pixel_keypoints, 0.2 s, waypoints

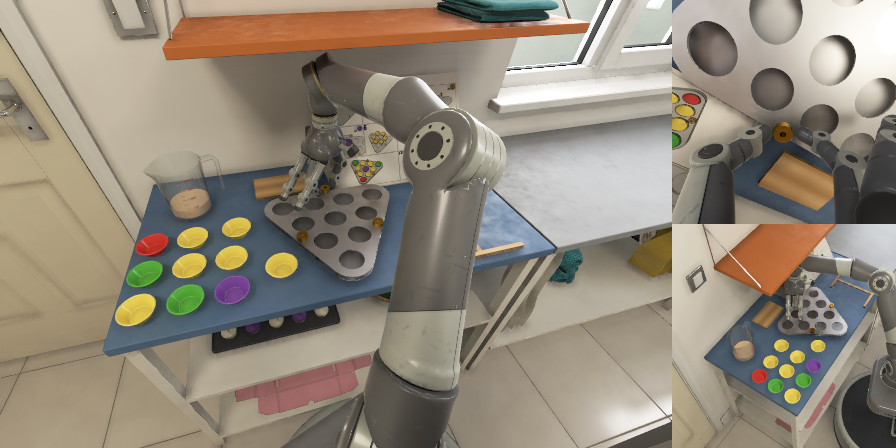R -30 -107 847, -2 75 66, -69 47 -55, 31, tips 0 -28 175, 30 123 158, 0 26 178, -30 120 161. Base. Head -31 42. Camera 1299, 0 -74 -67

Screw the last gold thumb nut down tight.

R488382501493436500484446502t500504501i500502498m500496501r500504496 B500500500 E501500
